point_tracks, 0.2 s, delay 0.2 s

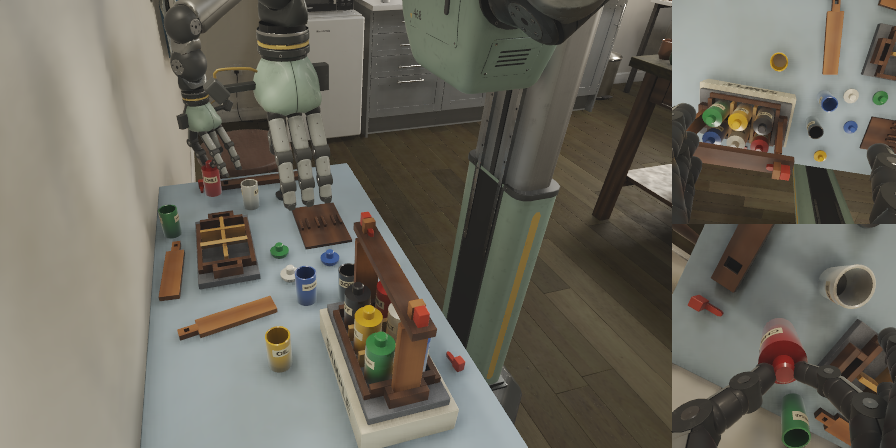R -313 -156 1142, 3 83 55, 82 30 -49, 11, tips 0 -15 143, 23 78 145, 0 14 146, -23 82 144. L -61 -76 622, 0 83 56, -36 -53 77, 126, tips 0 76 145, 23 -74 147, 0 -74 147, -23 -74 147. Base. Camera 657, 0 -82 -57
0: (198.0, 112.3, 1.076)
1: (203.1, 157.9, 1.150)
2: (211.8, 160.9, 1.135)
3: (0.000, -0.015, 0.143)
4: (0.023, 0.078, 0.145)
5: (0.000, 0.014, 0.146)
6: (-0.023, 0.082, 0.144)
10: (284.4, 76.1, 0.554)
11: (275.1, 144.4, 0.678)
12: (306.6, 192.3, 0.566)
13: (0.000, 0.076, 0.145)
14: (0.023, -0.074, 0.147)
15: (0.000, -0.074, 0.147)
16: (-0.023, -0.074, 0.147)
base: (0.000, 0.000, 0.000)

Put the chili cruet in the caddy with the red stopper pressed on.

0: (203.2, 110.1, 1.018)
1: (208.4, 159.5, 1.086)
2: (217.1, 159.0, 1.087)
3: (0.000, 0.005, 0.134)
5: (0.000, -0.016, 0.130)
10: (284.5, 76.7, 0.553)
11: (275.1, 145.0, 0.677)
12: (306.7, 193.0, 0.565)
